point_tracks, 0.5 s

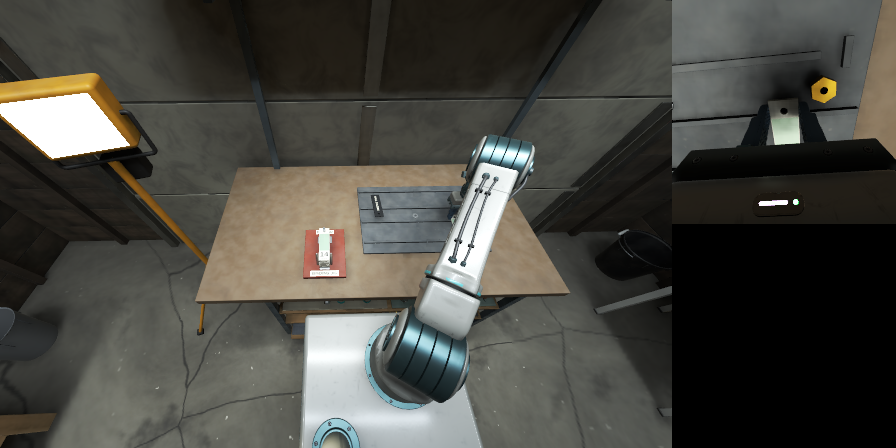R 480 -32 971, 0 59 81, 100 -2 1, 35. Base. Camera 795, 0 -59 -81
0: (467.8, 194.5, 0.874)
1: (447.7, 215.1, 0.971)
2: (461.4, 214.9, 0.971)
base: (0.000, 0.000, 0.000)

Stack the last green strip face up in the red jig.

0: (469.6, 188.4, 0.845)
1: (449.5, 210.3, 0.941)
2: (462.0, 210.1, 0.942)
